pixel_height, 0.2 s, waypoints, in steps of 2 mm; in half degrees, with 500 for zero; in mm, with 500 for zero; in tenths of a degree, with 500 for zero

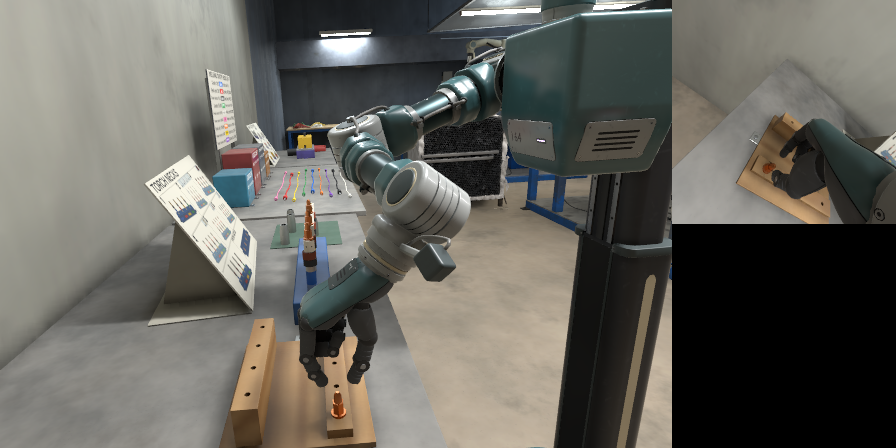R -15 304 405, -1 100 0, -100 0 -6, 11, tips 15 29 124, 15 65 125, 7 43 74, -10 40 66, -21 39 60. Base. Camera 1180, -2 29 96, 100 5 0

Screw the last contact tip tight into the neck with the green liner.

R336376436499500500500t499500500i501500500m500500500r500500500l500500500 B501500500
